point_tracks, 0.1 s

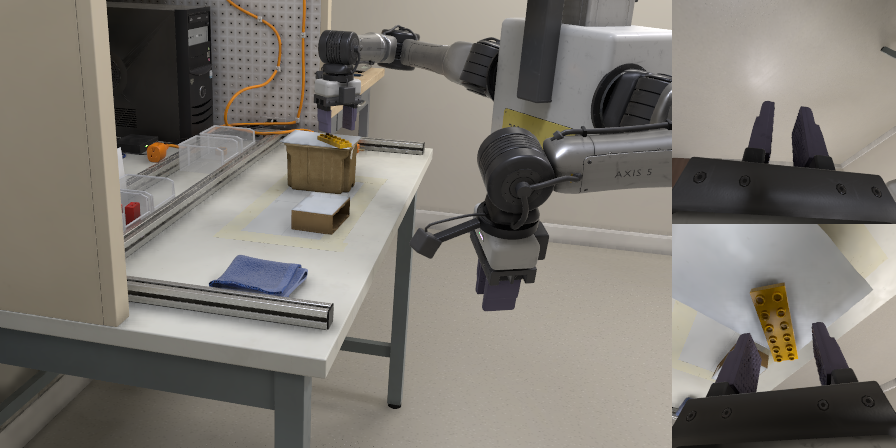R 2 -225 1676, -3 94 34, 83 -17 53, 54. L 195 83 901, 0 82 57, -9 -56 82, 22. Base. Camera 521, 3 -94 -34
0: (337.3, 70.9, 1.635)
1: (322.1, 125.7, 1.657)
2: (349.2, 122.6, 1.696)
10: (507.4, 209.2, 0.833)
11: (490.2, 280.5, 0.918)
12: (499.2, 302.4, 0.883)
base: (0.000, 0.000, 0.000)

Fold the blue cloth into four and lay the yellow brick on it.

0: (335.8, 73.3, 1.635)
1: (320.7, 128.2, 1.656)
2: (347.8, 125.0, 1.695)
10: (507.4, 209.2, 0.833)
11: (490.2, 280.5, 0.918)
12: (499.3, 302.3, 0.883)
